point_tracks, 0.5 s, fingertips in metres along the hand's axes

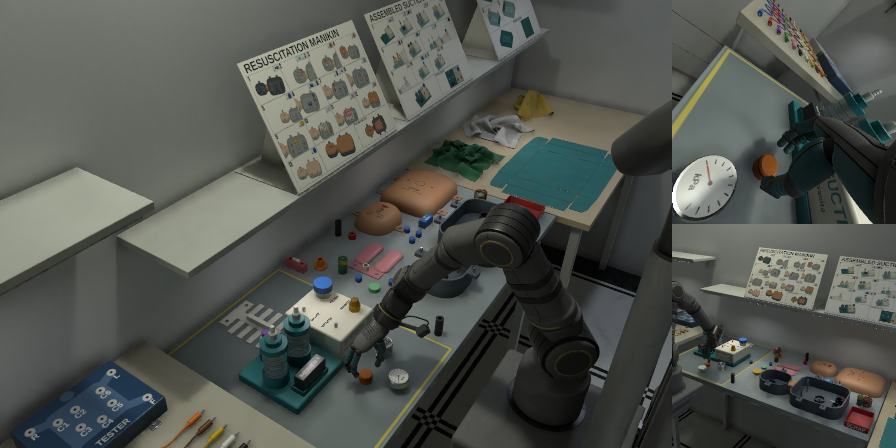R 67 314 1303, 1 83 55, -91 23 -34, 43, tips 13 12 104, 20 67 105, 5 67 105. Base. Camera 1018, 0 -84 -55
0: (366.5, 325.7, 1.237)
1: (377.9, 361.5, 1.314)
2: (352.5, 370.6, 1.292)
3 thumb: (0.013, 0.012, 0.104)
4 index: (0.020, 0.067, 0.105)
5 middle: (0.005, 0.067, 0.105)
base: (0.000, 0.000, 0.000)

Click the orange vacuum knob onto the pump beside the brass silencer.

0: (366.6, 329.6, 1.244)
1: (377.7, 365.5, 1.321)
2: (352.1, 374.3, 1.299)
3 thumb: (0.013, 0.011, 0.104)
4 index: (0.020, 0.068, 0.105)
